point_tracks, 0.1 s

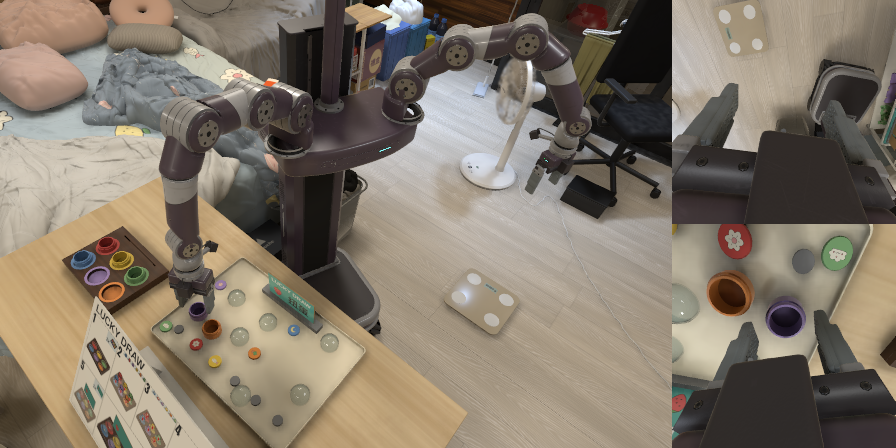R -358 205 1106, -9 74 66, -97 -20 10, 63. L 630 -122 1314, -7 68 73, -87 31 -37, 94. Base. Camera 1023, 7 -68 -73
0: (189.3, 271.4, 1.027)
1: (210.9, 306.3, 1.102)
2: (180.7, 299.1, 1.110)
10: (558.6, 151.4, 1.227)
11: (528.0, 188.2, 1.293)
12: (553.9, 177.8, 1.336)
base: (0.000, 0.000, 0.000)

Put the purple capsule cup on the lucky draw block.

0: (190.0, 274.6, 1.036)
1: (211.4, 309.0, 1.111)
2: (181.4, 301.8, 1.120)
10: (558.6, 151.4, 1.227)
11: (528.0, 188.2, 1.293)
12: (553.9, 177.9, 1.335)
